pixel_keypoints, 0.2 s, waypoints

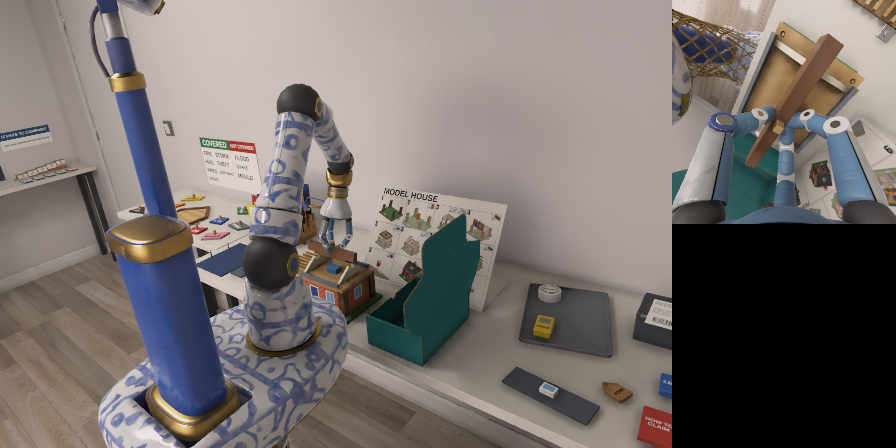R -9 70 1345, -8 98 19, 66 -9 75, 10, tips 0 -19 146, 7 8 142, -6 8 142. Base. Camera 1548, -10 -92 -38

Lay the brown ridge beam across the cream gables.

R500477502495538504498536499t500516492i492491493m508491494 B500500500
